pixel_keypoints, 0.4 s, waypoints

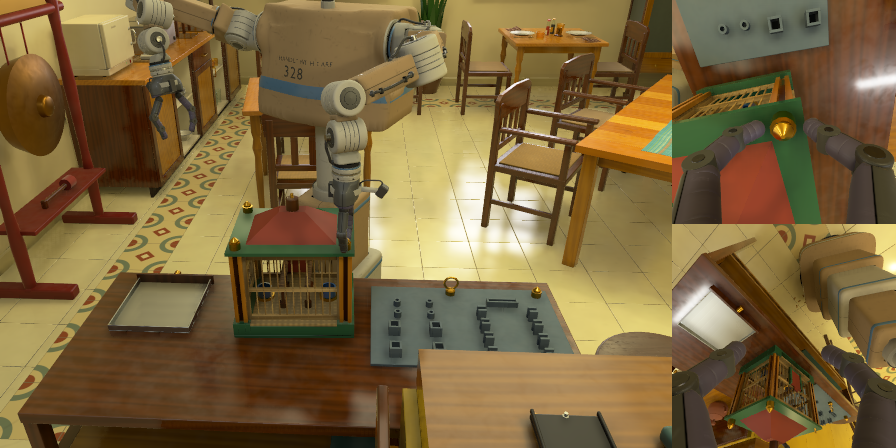R -432 -256 1553, 19 93 30, 69 -34 64, 69, tips 0 -43 146, 0 42 147. L 21 35 1223, 0 89 46, -18 46 -87, 34, tips 0 26 146, 0 -25 146. Base. Camera 854, -1 -88 -47

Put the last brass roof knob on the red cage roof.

R330293500327366498357352502t500500500i500500500 L509445500518528502500513498t500501500i500500500
